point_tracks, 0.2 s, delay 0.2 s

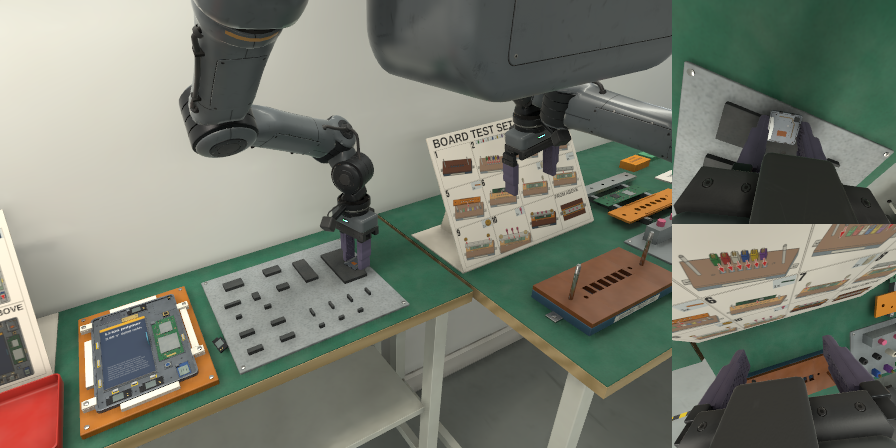R 416 -97 959, 23 79 57, 87 -43 24, 94. L 45 77 1005, 6 87 49, 66 34 -67, 38. Base. Camera 587, -6 -87 -49
0: (530.6, 126.1, 0.891)
1: (509.0, 188.3, 0.945)
2: (550.2, 166.8, 0.972)
10: (353.3, 210.2, 0.946)
11: (364.4, 262.6, 0.986)
12: (346.6, 252.6, 1.025)
base: (0.000, 0.000, 0.000)

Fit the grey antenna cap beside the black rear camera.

0: (530.8, 126.1, 0.891)
1: (509.1, 188.4, 0.945)
2: (550.4, 166.8, 0.972)
10: (353.0, 201.7, 0.936)
11: (363.4, 254.5, 0.977)
12: (346.9, 245.5, 1.013)
